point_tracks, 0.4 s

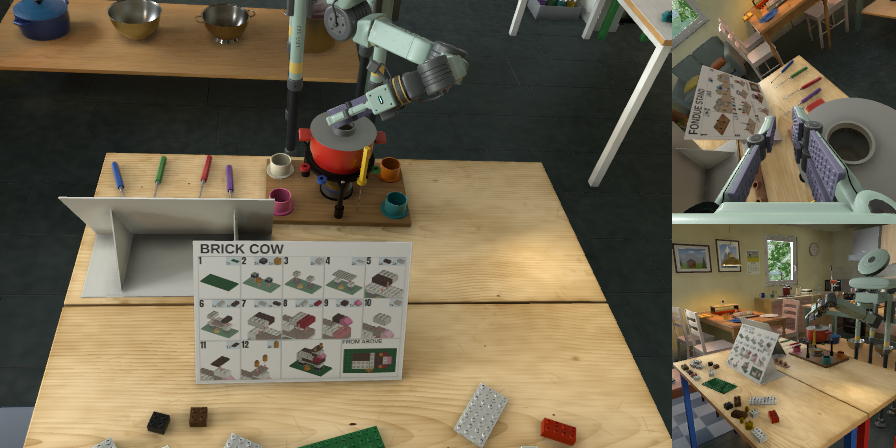R 1 -243 1426, -88 32 34, 25 -31 92, 21. Base. Camera 1139, 9 -70 -71
0: (383.0, 96.7, 1.385)
1: (333.2, 118.4, 1.408)
2: (337.6, 115.8, 1.445)
base: (0.000, 0.000, 0.000)

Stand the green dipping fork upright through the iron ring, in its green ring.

0: (334.1, 95.9, 1.408)
1: (290.2, 123.3, 1.443)
2: (298.3, 123.0, 1.479)
